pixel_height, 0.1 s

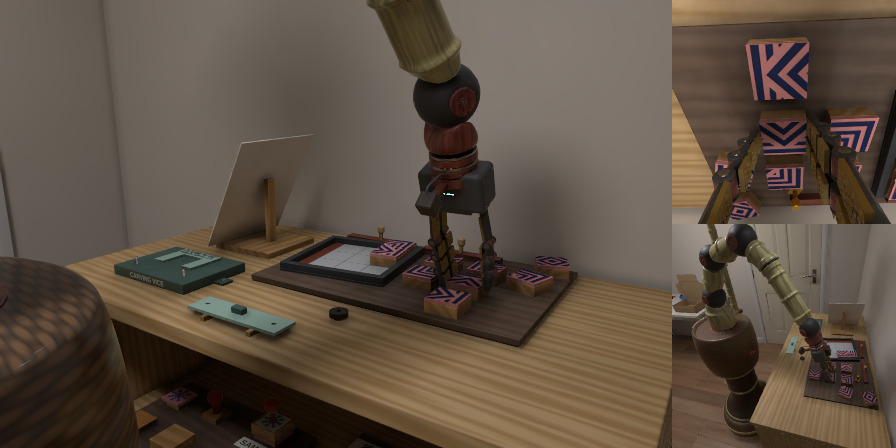R 192 271 783, 20 94 27, -82 0 58, 49. Base. Camera 319, 0 24 97, 100 1 0

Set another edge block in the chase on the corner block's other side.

R466261064500500500494 B500500500
